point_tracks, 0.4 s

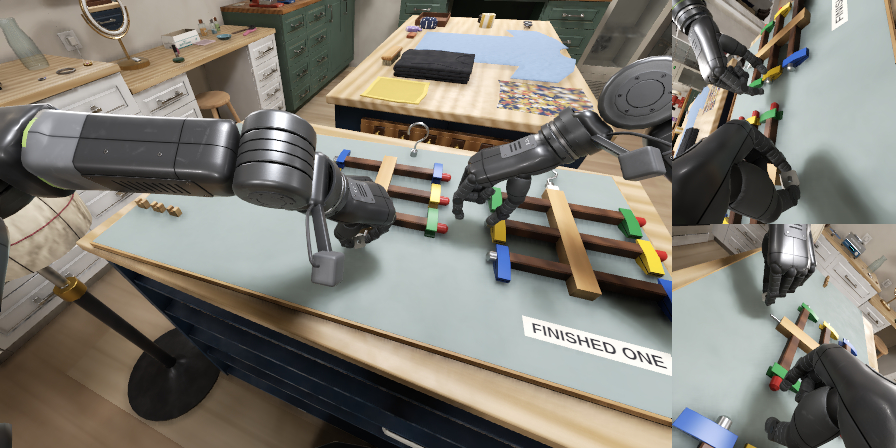R 231 -14 451, 2 69 72, -96 -20 22, 20, tips 15 23 124, 15 71 125, 6 43 74, -10 41 65, -22 40 59. L 37 25 435, -6 47 88, -95 24 -20, 6, tips 15 -32 124, 16 -61 125, 7 -45 63, -10 -43 56, -22 -42 51. Base. Camera 391, -2 -70 -72
0: (506.8, 149.7, 0.365)
1: (488.5, 216.8, 0.447)
2: (462.7, 212.2, 0.455)
3: (0.015, 0.023, 0.124)
4: (0.015, 0.071, 0.125)
5: (0.006, 0.043, 0.074)
6: (-0.010, 0.041, 0.065)
7: (-0.022, 0.040, 0.059)
10: (372.5, 196.1, 0.330)
11: (350.8, 240.6, 0.433)
12: (366.2, 236.4, 0.438)
13: (0.015, -0.032, 0.124)
14: (0.016, -0.061, 0.125)
15: (0.007, -0.045, 0.063)
16: (-0.010, -0.043, 0.056)
17: (-0.022, -0.042, 0.051)
base: (0.000, 0.000, 0.000)

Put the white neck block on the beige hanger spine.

0: (506.6, 149.8, 0.365)
1: (488.4, 216.9, 0.447)
2: (462.6, 212.3, 0.455)
3: (0.015, 0.022, 0.124)
5: (0.006, 0.043, 0.073)
6: (-0.010, 0.041, 0.066)
10: (361.9, 238.2, 0.325)
11: (353.8, 240.3, 0.445)
12: (366.2, 240.9, 0.443)
13: (0.017, -0.048, 0.119)
14: (0.019, -0.044, 0.119)
